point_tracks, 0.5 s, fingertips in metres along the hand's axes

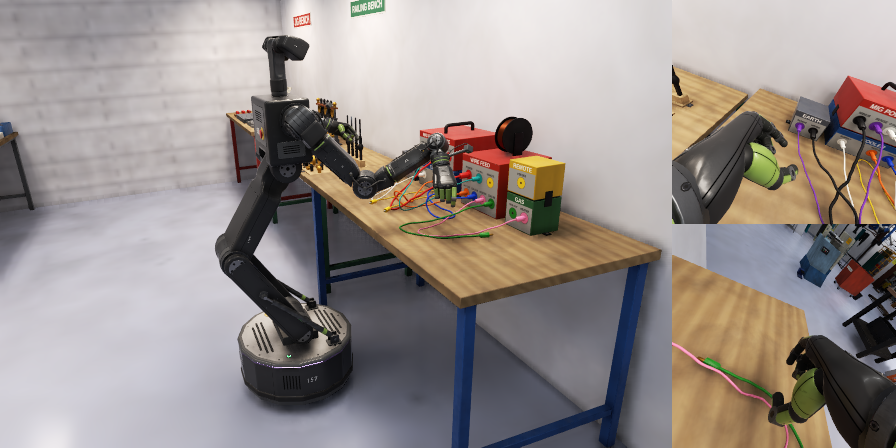R 394 -63 1675, 14 93 34, -4 35 -94, 29, tips 17 15 109, 16 76 108, 6 44 74, -10 41 66, -21 39 60. L 90 -421 2416, 65 72 -24, -61 30 -73, 19, tips 15 -23 124, 15 -70 126, 6 -43 74, -10 -40 66, -21 -39 60. Base. Camera 1457, -5 -94 -34
0: (447.7, 170.8, 1.635)
1: (448.7, 202.4, 1.699)
2: (451.2, 206.9, 1.652)
3 thumb: (0.017, 0.015, 0.109)
4 index: (0.016, 0.076, 0.108)
5 middle: (0.006, 0.044, 0.074)
6 ring: (-0.010, 0.041, 0.066)
7 little: (-0.021, 0.039, 0.060)
10: (337.4, 121.6, 2.445)
11: (350.8, 138.6, 2.402)
12: (355.4, 137.2, 2.430)
13 thumb: (0.015, -0.023, 0.124)
14 index: (0.015, -0.070, 0.126)
15 middle: (0.006, -0.043, 0.074)
16 ring: (-0.010, -0.040, 0.066)
17 little: (-0.021, -0.039, 0.060)
base: (0.000, 0.000, 0.000)

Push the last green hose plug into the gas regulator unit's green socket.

0: (448.8, 178.1, 1.644)
1: (450.3, 210.2, 1.699)
2: (451.9, 213.0, 1.672)
3 thumb: (0.018, 0.029, 0.106)
4 index: (0.018, 0.064, 0.108)
10: (337.4, 121.5, 2.444)
11: (350.9, 138.6, 2.402)
12: (355.4, 137.2, 2.429)
13 thumb: (0.015, -0.023, 0.125)
15 middle: (0.006, -0.043, 0.073)
